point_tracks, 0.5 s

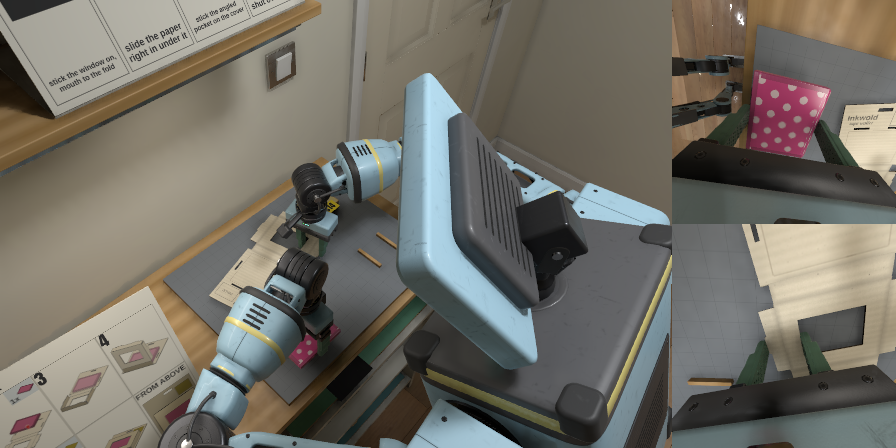R -57 54 1216, -3 65 76, -88 -37 29, 45. L -62 218 1010, -2 65 76, -72 -53 44, 89. Base. Camera 990, 3 -65 -76
0: (310.6, 212.2, 1.124)
1: (323.0, 250.7, 1.206)
2: (299.5, 240.3, 1.225)
10: (302.1, 300.1, 0.919)
11: (285.2, 315.5, 1.034)
12: (323.3, 349.9, 0.986)
base: (0.000, 0.000, 0.000)

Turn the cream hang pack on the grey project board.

0: (308.3, 217.2, 1.115)
1: (321.3, 248.7, 1.210)
2: (296.7, 251.7, 1.203)
10: (302.1, 300.1, 0.919)
11: (286.0, 316.3, 1.033)
12: (322.4, 349.1, 0.987)
